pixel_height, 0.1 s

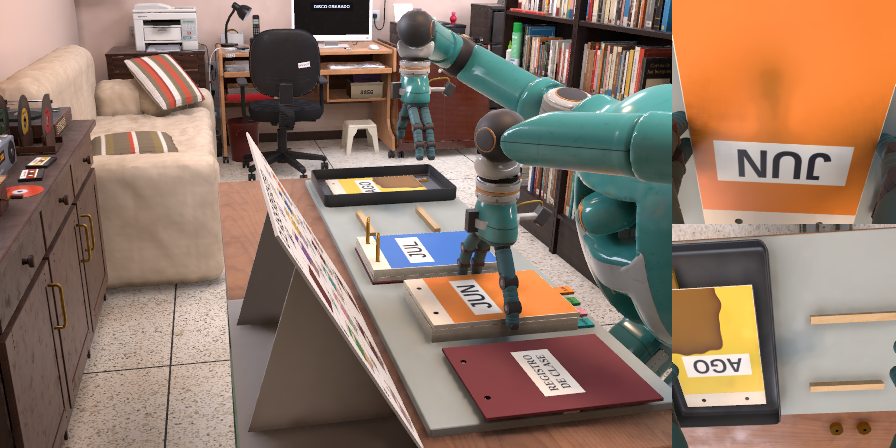R 156 347 1419, 1 100 1, 18 0 -98, 126, tips 0 -91 135, 12 90 136, -12 91 136. L 222 447 931, 0 100 0, 19 0 -98, 126, tips 0 82 141, 12 -81 142, -12 -81 142. Base. Camera 488, 0 34 94, 100 0 0

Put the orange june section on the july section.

R411146140t500500500i500500500m500500500 L489289047500500500500t500495502i500504502m500504502
